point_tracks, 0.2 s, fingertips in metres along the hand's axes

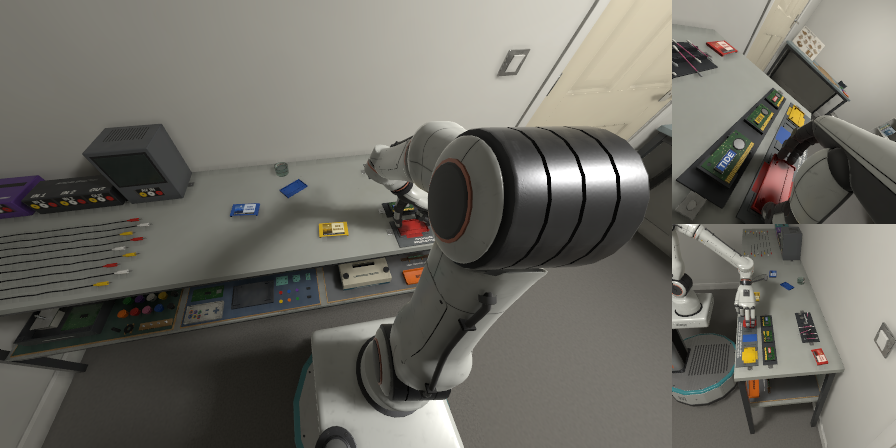R 264 -10 777, 6 67 74, 99 -15 6, 75, tips 21 18 177, 33 113 178, 9 116 178, -14 60 79, -31 59 73. Base. Camera 636, 0 -63 -78
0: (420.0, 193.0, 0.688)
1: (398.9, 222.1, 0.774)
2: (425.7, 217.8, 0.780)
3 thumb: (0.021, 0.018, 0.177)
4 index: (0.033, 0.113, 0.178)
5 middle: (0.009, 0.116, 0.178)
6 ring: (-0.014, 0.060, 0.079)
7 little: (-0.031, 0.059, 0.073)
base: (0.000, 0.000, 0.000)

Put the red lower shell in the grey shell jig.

0: (420.2, 193.2, 0.688)
1: (400.6, 221.8, 0.774)
2: (423.2, 218.4, 0.780)
3 thumb: (0.022, 0.029, 0.176)
4 index: (0.033, 0.111, 0.177)
5 middle: (0.009, 0.109, 0.177)
6 ring: (-0.015, 0.060, 0.080)
